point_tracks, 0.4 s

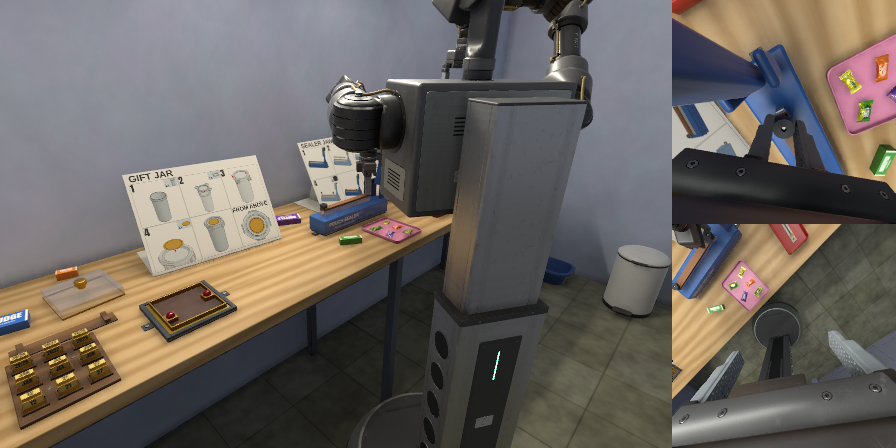R 380 -389 1147, -1 92 39, 97 -9 23, 110. L 122 -132 1493, -1 92 39, 5 39 -92, 26. Base. Camera 563, 1 -92 -39
0: (467.2, 49.7, 1.100)
1: (441.8, 93.8, 1.132)
2: (480.6, 93.4, 1.162)
10: (367.4, 159.1, 1.446)
11: (366.9, 191.2, 1.472)
12: (365.4, 187.6, 1.514)
base: (0.000, 0.000, 0.000)

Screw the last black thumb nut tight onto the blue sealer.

0: (467.4, 49.7, 1.100)
1: (442.0, 93.8, 1.132)
2: (480.7, 93.4, 1.162)
10: (367.5, 159.0, 1.446)
11: (372.6, 190.9, 1.475)
12: (360.0, 187.7, 1.511)
